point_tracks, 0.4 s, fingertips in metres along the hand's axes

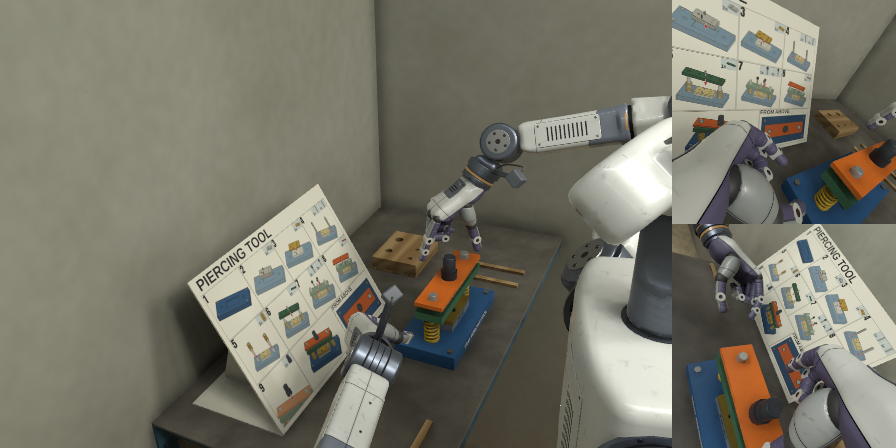R 217 49 1283, 7 89 45, -98 15 -16, 66, tips 15 -8 124, 18 102 125, 6 44 81, -10 41 66, -21 39 59. L 102 186 1184, 63 13 77, 72 27 -64, 26, tips 15 -18 124, 15 -75 125, 6 -43 74, -10 -40 66, -21 -39 60. Base. Camera 1632, -6 -89 -45
0: (449.5, 191.5, 1.229)
1: (470.2, 245.2, 1.290)
2: (427.3, 252.4, 1.276)
3 thumb: (0.015, -0.008, 0.124)
4 index: (0.018, 0.102, 0.125)
5 middle: (0.006, 0.044, 0.081)
6 ring: (-0.010, 0.041, 0.066)
7 little: (-0.021, 0.039, 0.059)
10: (351.5, 327.9, 1.092)
11: (403.3, 333.4, 1.169)
12: (382.8, 323.8, 1.199)
13 thumb: (0.015, -0.018, 0.124)
14 index: (0.015, -0.075, 0.125)
15 middle: (0.006, -0.043, 0.074)
16 ring: (-0.010, -0.040, 0.066)
17 little: (-0.021, -0.039, 0.060)
base: (0.000, 0.000, 0.000)

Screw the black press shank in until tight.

0: (449.4, 191.3, 1.230)
1: (470.5, 245.0, 1.291)
2: (426.9, 252.4, 1.277)
3 thumb: (0.015, -0.004, 0.124)
4 index: (0.015, 0.100, 0.125)
5 middle: (0.006, 0.044, 0.074)
6 ring: (-0.010, 0.041, 0.065)
14 index: (0.015, -0.076, 0.126)
16 ring: (-0.010, -0.040, 0.065)
